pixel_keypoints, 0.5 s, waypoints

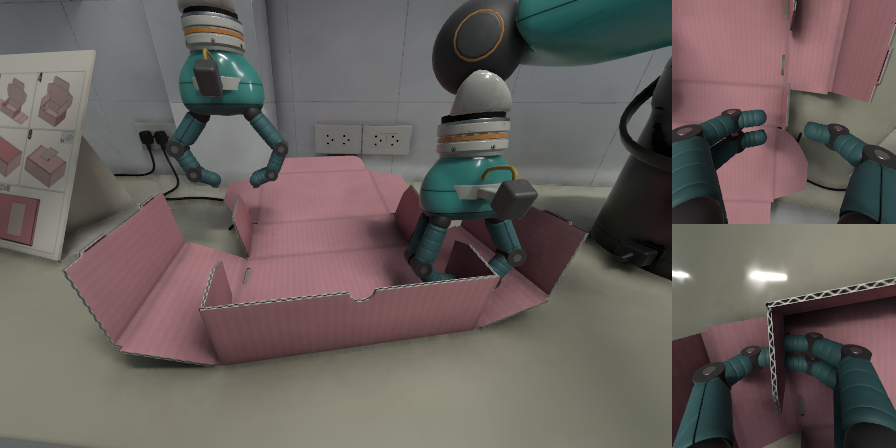R 136 76 282, 6 96 26, -100 7 0, 0, tips 0 -9 128, 12 6 130, -12 6 130. L -129 -50 337, 0 92 39, -99 7 -15, 37, tips 0 29 129, 12 -25 131, -12 -25 130. Base. Head 0 27. Camera 214, 0 -89 -46

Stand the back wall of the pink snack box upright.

R628440502631601501613603501t500516489i500484488m500487491 L387295508381448508423445506t500497500i500500500m500500500 B500500500
